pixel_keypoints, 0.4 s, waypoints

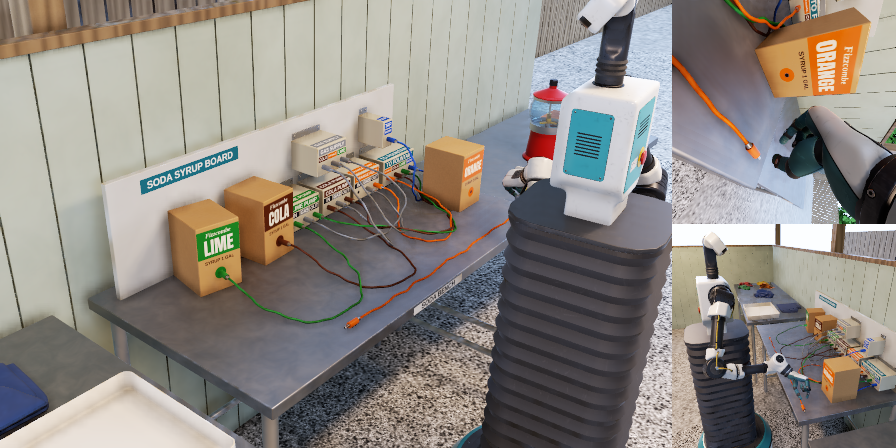R 595 -92 2424, 39 48 79, -73 -36 58, 9, tips 15 30 124, 15 63 125, 6 44 74, -10 40 66, -21 39 60. Base. Camera 1053, 1 -90 -44

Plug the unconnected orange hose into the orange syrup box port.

R674436501685465503680462500t500500500i500501500m500500500l500500500 B500500500
